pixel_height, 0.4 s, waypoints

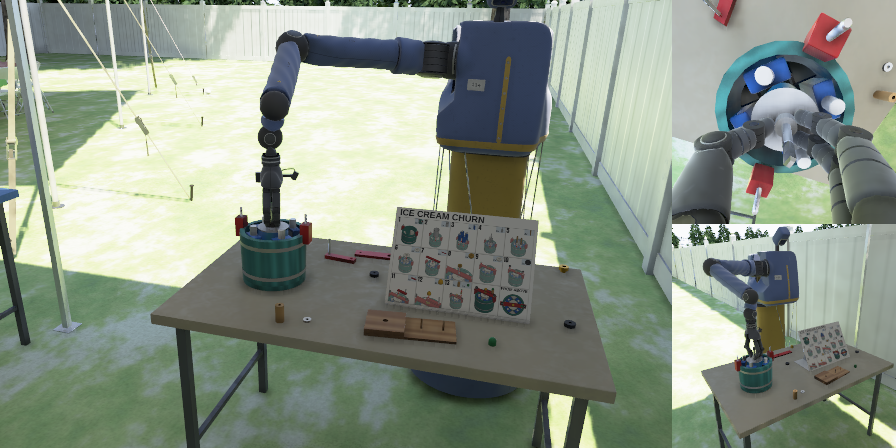R -194 616 1702, 1 100 -3, 5 -3 -100, 23, tips 0 -23 177, 15 23 178, -15 21 178. Base. Camera 822, 0 35 94, 100 -1 0

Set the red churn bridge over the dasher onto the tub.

R272218206500500501507t500496500i500503500m500503500 B500500500
